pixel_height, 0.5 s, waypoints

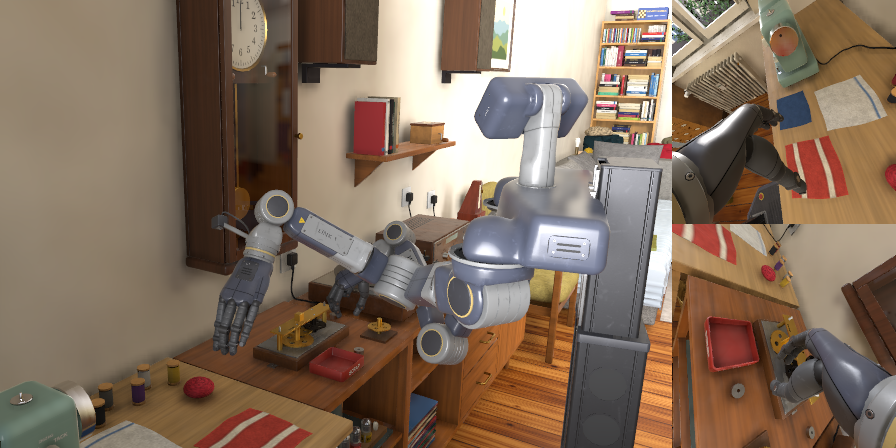R 40 589 1466, -12 99 12, -95 -9 -29, 34, tips 15 22 125, 23 71 126, 7 71 125, -10 40 66, -22 39 59. L -180 461 1046, -7 99 14, 32 -11 94, 96, tips 15 12 123, 21 -106 124, 4 -106 125, -13 -107 122, -28 -104 102. Base. Camera 709, 0 24 97, 100 -2 0

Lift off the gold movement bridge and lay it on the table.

R311300141518430510500t500500500i500500500m500500500r500500500l500500499 L234329248t500500500 B500500500
